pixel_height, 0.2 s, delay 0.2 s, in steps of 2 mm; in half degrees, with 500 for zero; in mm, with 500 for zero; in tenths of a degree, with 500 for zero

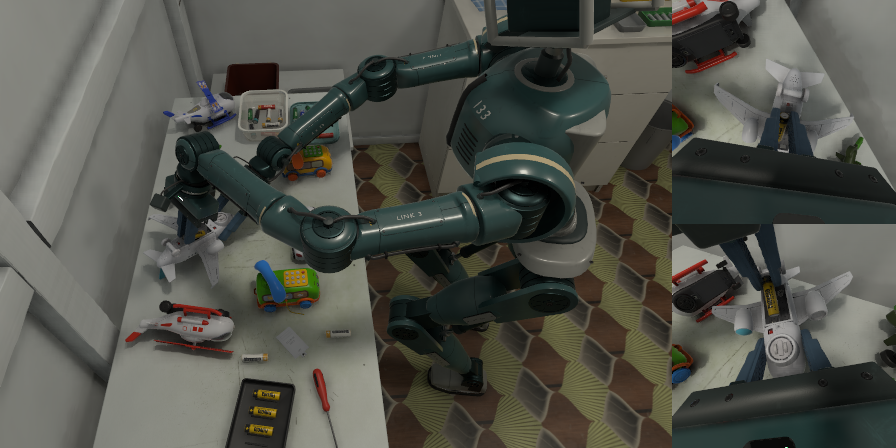R -263 820 634, -62 53 -57, -71 -8 70, 46. L -306 770 577, -29 94 -19, -71 -8 70, 13. Base. Camera 1614, 0 79 62, 100 0 0

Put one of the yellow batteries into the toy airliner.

R216226397500500500491 L187234420503500498514 B500500500
